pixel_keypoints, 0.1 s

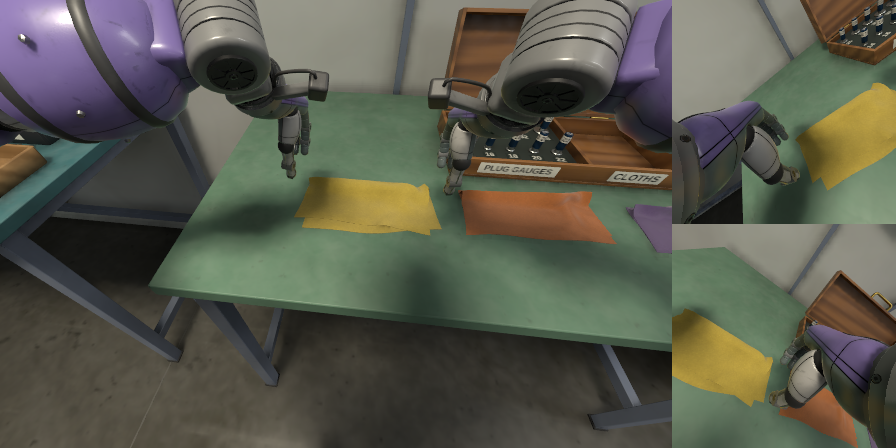R 173 -79 423, 0 66 75, 16 -74 65, 46, tips 15 16 125, 21 78 125, 4 78 125, -12 77 122. L -65 -108 448, 0 66 75, -16 74 -65, 47, tips 15 -16 125, 21 -78 126, 4 -77 126, -13 -78 121. Base. Head 9 49. Camera 388, 0 -66 -75

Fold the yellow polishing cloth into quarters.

R638314516611450512607407516t500500500i500500500m500500500r499501501 L451295513455427510465388514t500500500i500500500 B500500500
